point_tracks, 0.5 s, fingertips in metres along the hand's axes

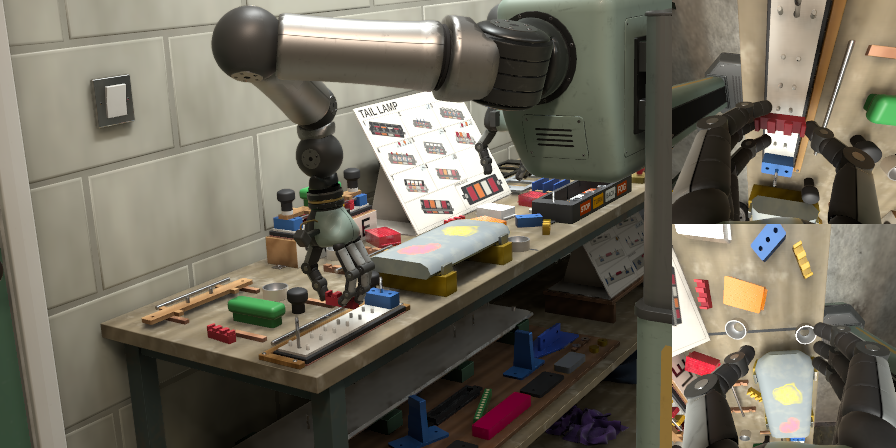R 365 -118 2093, 6 97 25, 80 11 -59, 68, tips 0 -44 145, 23 42 146, 0 42 147, -23 42 147. L 5 114 1630, 14 97 20, -81 -1 59, 53, tips 0 32 144, 23 -22 145, 0 -39 147, -23 -21 145. Base. Camera 585, -6 -97 -25
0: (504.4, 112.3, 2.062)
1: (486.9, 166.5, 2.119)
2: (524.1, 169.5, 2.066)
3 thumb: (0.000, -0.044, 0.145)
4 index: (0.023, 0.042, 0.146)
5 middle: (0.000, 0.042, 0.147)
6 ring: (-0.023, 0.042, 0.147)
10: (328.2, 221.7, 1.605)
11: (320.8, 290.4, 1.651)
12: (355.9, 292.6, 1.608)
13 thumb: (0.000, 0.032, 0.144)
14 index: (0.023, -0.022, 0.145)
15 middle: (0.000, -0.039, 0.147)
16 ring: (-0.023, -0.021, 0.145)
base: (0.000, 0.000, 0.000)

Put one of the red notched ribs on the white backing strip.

0: (504.5, 112.3, 2.062)
1: (487.0, 166.5, 2.119)
2: (524.2, 169.5, 2.066)
4 index: (0.023, 0.041, 0.146)
10: (329.8, 228.4, 1.606)
11: (326.0, 297.1, 1.647)
12: (353.9, 299.1, 1.612)
13 thumb: (0.000, 0.019, 0.142)
15 middle: (0.000, -0.019, 0.144)
